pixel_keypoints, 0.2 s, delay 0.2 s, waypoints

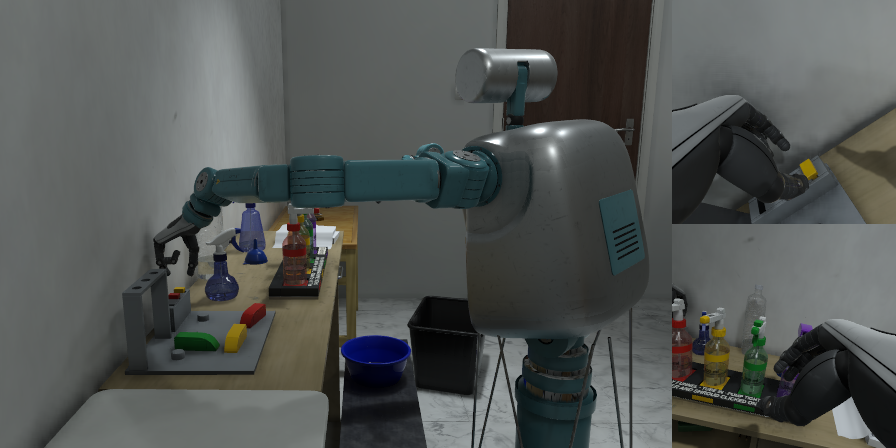R 101 -80 1675, -41 86 -31, -91 -38 16, 32, tips 15 24 124, 21 70 125, 4 71 125. L -344 101 1284, 2 93 38, 100 -1 -3, 21, tips 15 -21 124, 15 -72 126, 7 -43 74. Base. Camera 1225, -2 -98 -21

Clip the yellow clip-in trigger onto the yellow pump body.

R550405499542462500526452500t500500500i500500500m500500500 L337511509354586509332586509t500500500i500500500m500500500 B500500500
